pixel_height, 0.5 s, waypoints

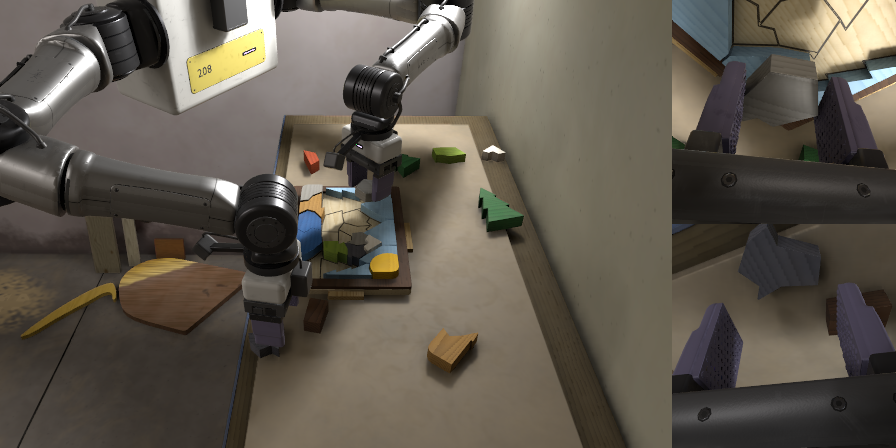R -81 580 549, 0 100 -1, 19 1 98, 66. L 57 558 840, 0 100 -1, -66 0 75, 49. Base. Camera 653, 0 61 79, 100 0 0

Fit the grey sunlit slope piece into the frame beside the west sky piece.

R276315073 L353191082500566500494 B500500500
